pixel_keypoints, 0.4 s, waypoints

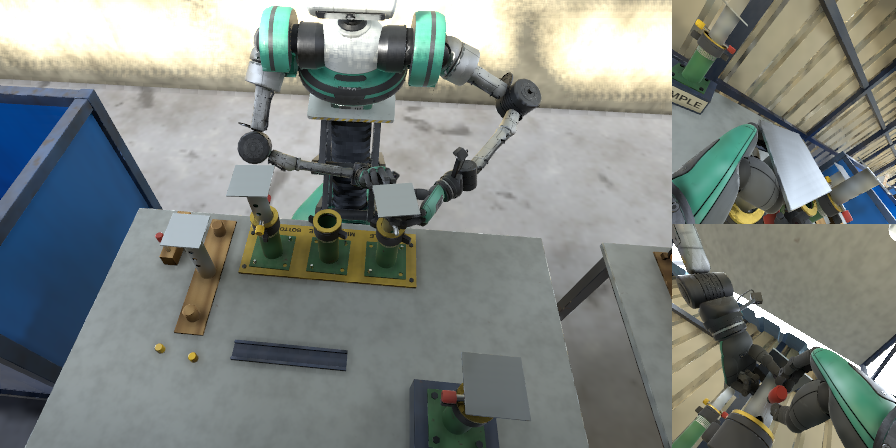R 138 -65 1087, 17 78 -60, 13 -62 -77, 22, tips 14 26 125, 24 65 125, 6 63 125, -10 43 56, -22 42 51. L 135 -42 1024, -99 3 17, 8 -82 57, 32, tips 15 -23 124, 25 -70 125, 5 -72 125, -10 -43 56, -22 -42 51. Base. Camera 1074, -1 -58 -81

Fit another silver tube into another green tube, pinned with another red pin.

R540414500549470503553451497t501496500i500504500m500506501r500498506l501498508 L602469498553463494553481503t509463485i497519495m500519494r500501500l501501501 B500500500
